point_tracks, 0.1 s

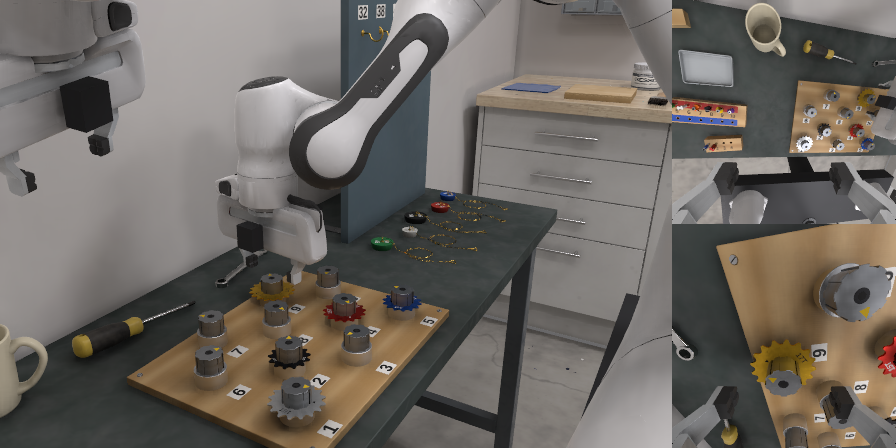R -100 66 957, 0 94 35, 77 22 -59, 80. L -252 -60 571, -7 85 53, 43 -45 78, 80. Camera 477, 0 -93 -36
0: (267.4, 192.1, 0.915)
1: (248.5, 257.5, 0.987)
2: (294.3, 274.5, 0.928)
10: (38.2, 26.8, 0.508)
11: (101.6, 139.7, 0.610)
12: (17.5, 179.8, 0.532)

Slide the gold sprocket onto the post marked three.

0: (267.5, 193.7, 0.916)
1: (248.5, 258.9, 0.988)
2: (294.3, 276.0, 0.929)
10: (38.4, 26.8, 0.508)
11: (101.8, 139.7, 0.610)
12: (17.7, 179.8, 0.532)
